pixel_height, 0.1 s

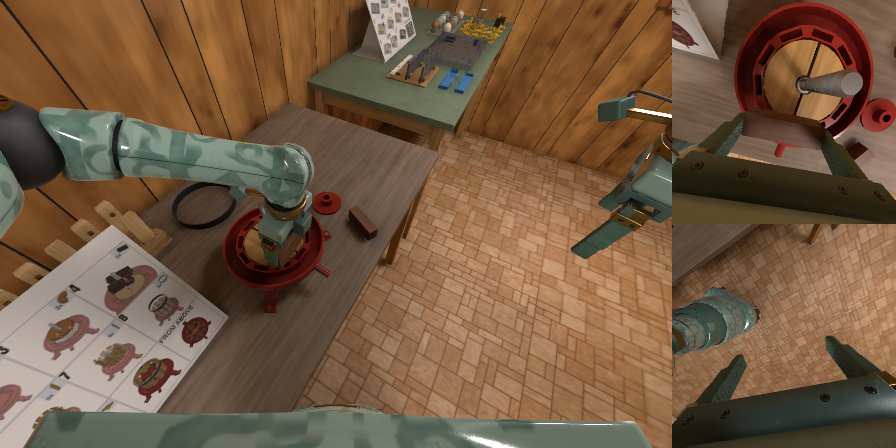R 375 307 234, -1 100 1, 72 0 69, 110. L -104 480 318, -13 99 6, 44 1 90, 99. Base. Camera 630, 0 80 61, 100 0 0

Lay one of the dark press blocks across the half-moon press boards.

R598223323 L285234137501511499490 B500500500
